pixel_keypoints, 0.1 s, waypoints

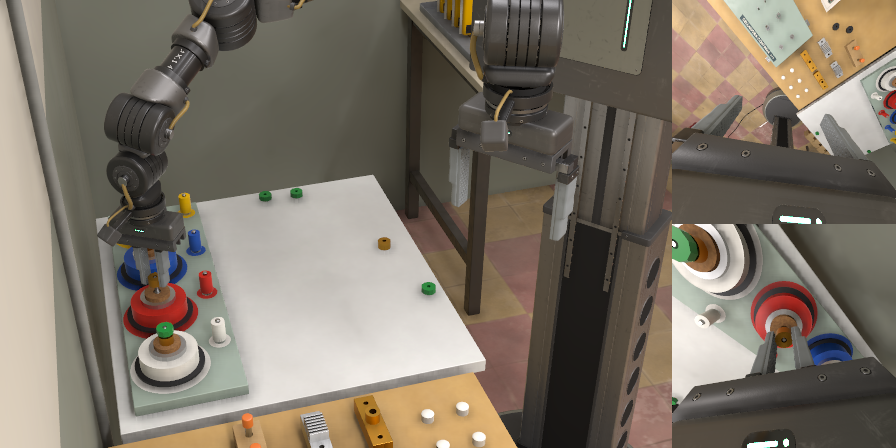R -298 87 1606, 3 84 55, -96 -13 25, 22. L 188 -16 1067, 3 84 54, -80 -31 51, 110. Base. Camera 1041, -3 -84 -54

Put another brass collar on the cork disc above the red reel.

R311499506330592506311587505 L678330500 B500500500
